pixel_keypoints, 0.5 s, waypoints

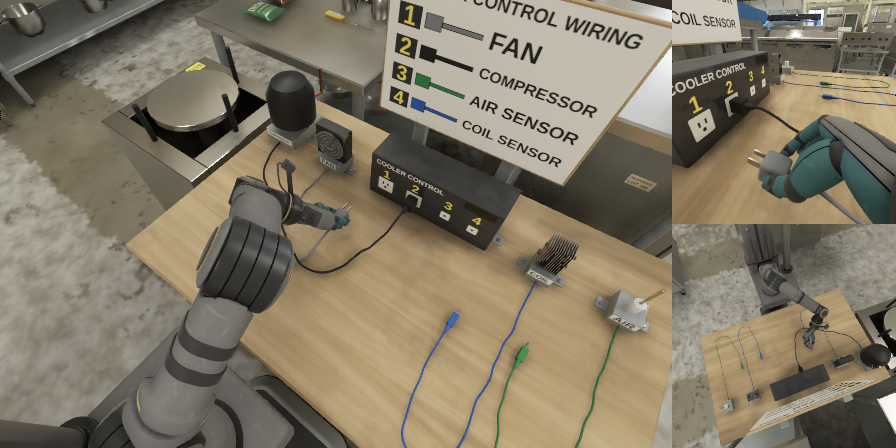R 8 -18 804, 46 -5 88, 77 52 -37, 11, tips 13 23 104, 12 56 105, 6 37 54. Base. Camera 706, -3 -56 -83

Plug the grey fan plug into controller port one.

R514462520531458516538465521t501515496i502485495m500501500
